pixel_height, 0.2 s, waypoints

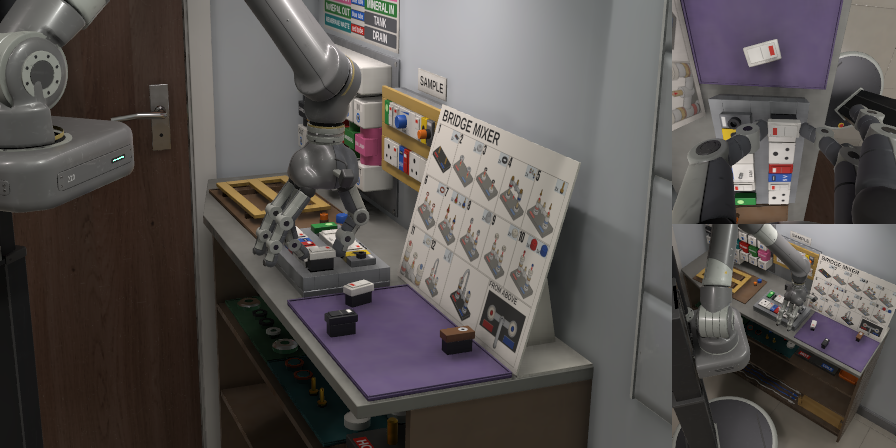R -27 557 1653, -5 100 -1, -94 -5 -34, 39, tips 0 -32 176, 30 95 176, 0 30 178, -30 95 176. Base. Camera 633, 0 30 95, 100 0 0

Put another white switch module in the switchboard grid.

R320250067500500500485t500511497i500500500m500483495r500499500 B500500500
